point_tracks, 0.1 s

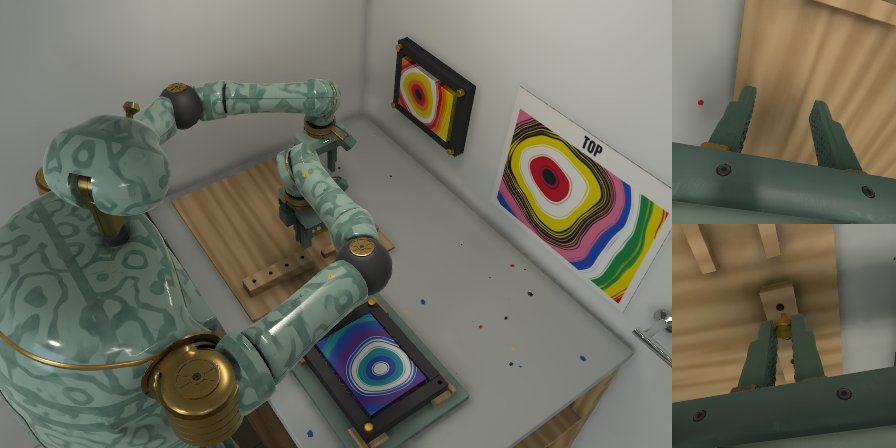R -69 32 1356, 0 68 73, 56 61 -56, 14. L -35 -125 1497, 0 68 74, -82 42 -38, 48. Base. Camera 1118, 0 -68 -74
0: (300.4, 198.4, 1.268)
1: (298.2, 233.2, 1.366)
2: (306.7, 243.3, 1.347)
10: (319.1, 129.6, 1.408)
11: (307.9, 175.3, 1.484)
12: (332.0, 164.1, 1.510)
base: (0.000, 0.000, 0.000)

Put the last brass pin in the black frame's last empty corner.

0: (311.7, 205.4, 1.245)
1: (310.3, 242.6, 1.338)
2: (315.5, 248.6, 1.327)
10: (319.1, 129.7, 1.408)
11: (307.9, 175.4, 1.484)
12: (332.0, 164.2, 1.510)
